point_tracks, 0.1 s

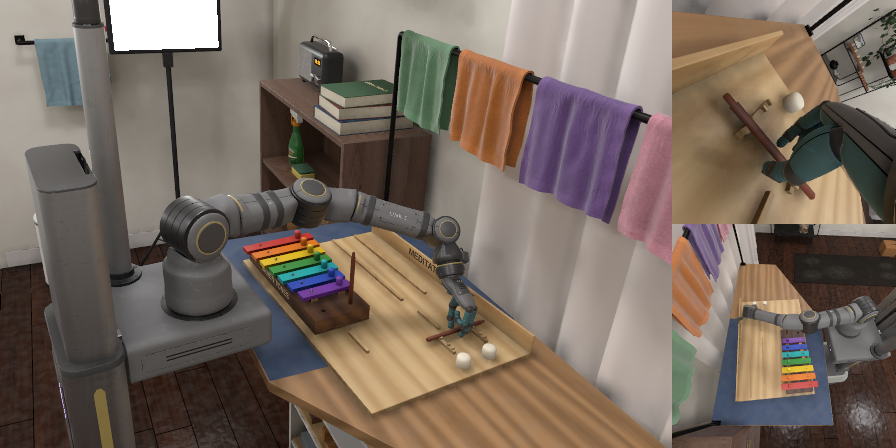R 269 232 1391, -18 91 37, 49 40 -77, 12, tips 13 22 105, 13 57 106, 5 36 62. Base. Camera 838, 4 -90 -44
0: (469.5, 279.7, 1.347)
1: (451.2, 323.3, 1.403)
2: (460.5, 331.1, 1.378)
3: (0.013, 0.022, 0.105)
4: (0.013, 0.057, 0.106)
5: (0.005, 0.036, 0.062)
base: (0.000, 0.000, 0.000)

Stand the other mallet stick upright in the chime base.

0: (469.5, 279.6, 1.347)
1: (452.4, 324.2, 1.400)
2: (459.3, 330.0, 1.382)
3: (0.013, 0.027, 0.105)
4: (0.013, 0.050, 0.106)
